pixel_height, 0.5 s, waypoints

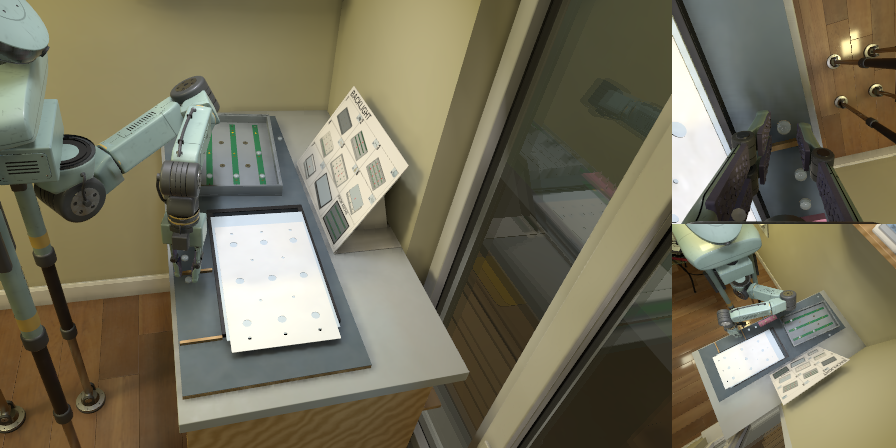R -221 859 845, 0 100 0, -100 0 -1, 26. Base. Camera 913, 8 63 77, 99 -13 0

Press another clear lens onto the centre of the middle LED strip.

R187276031500500500500 B500500500
